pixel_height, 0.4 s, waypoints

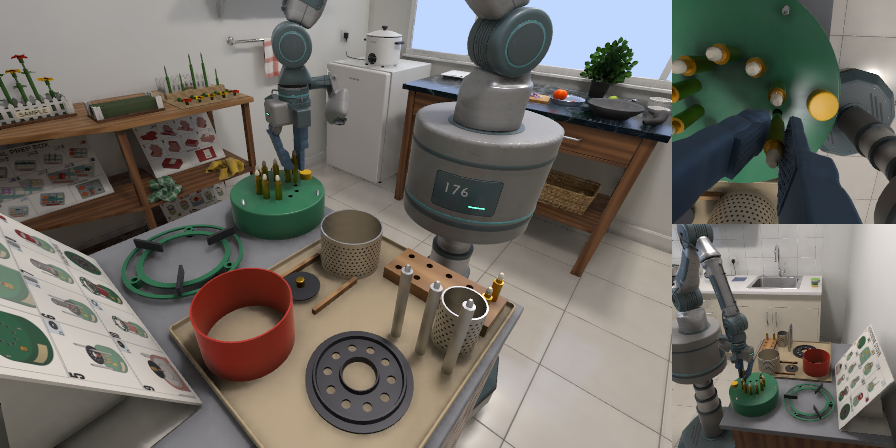R -83 330 730, 0 100 1, 85 -1 53, 13. Base. Camera 454, 1 56 83, 100 -2 0

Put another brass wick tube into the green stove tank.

R297171104500500500494 B500500500
